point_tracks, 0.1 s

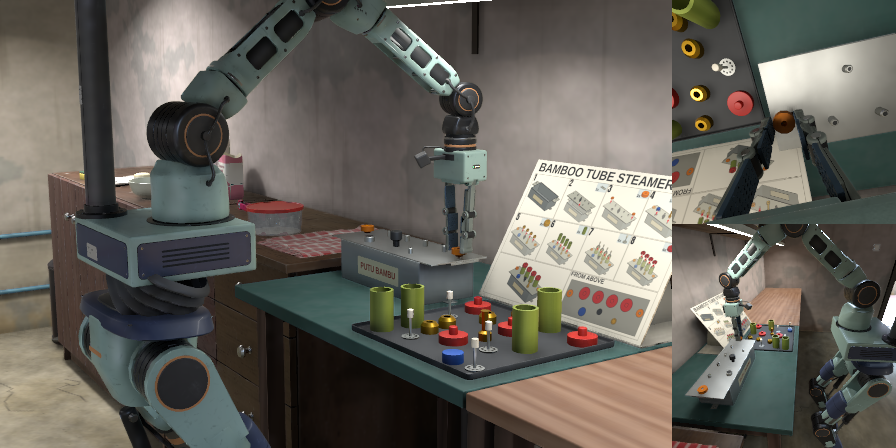R 245 33 1968, 1 98 17, -56 -14 82, 30. Base. Camera 1283, -1 -98 -17
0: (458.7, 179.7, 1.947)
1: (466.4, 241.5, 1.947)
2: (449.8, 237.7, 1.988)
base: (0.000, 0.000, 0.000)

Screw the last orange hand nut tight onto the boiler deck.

0: (458.7, 180.2, 1.947)
1: (470.0, 242.1, 1.946)
2: (446.3, 238.2, 1.989)
